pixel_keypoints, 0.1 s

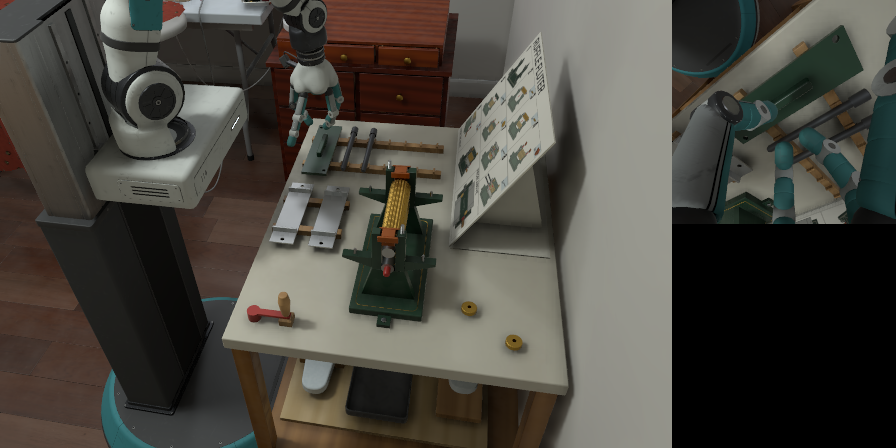R -38 -239 1371, 10 74 66, 98 6 -21, 30, tips 0 -23 146, 111 -36 131, 13 18 146, -13 18 147, -112 -36 130. Base. Camera 835, -5 -74 -67

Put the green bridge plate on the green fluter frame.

R477286510473354509494355509t500501500i502500498m500500500r500500500l498500499 B500500500
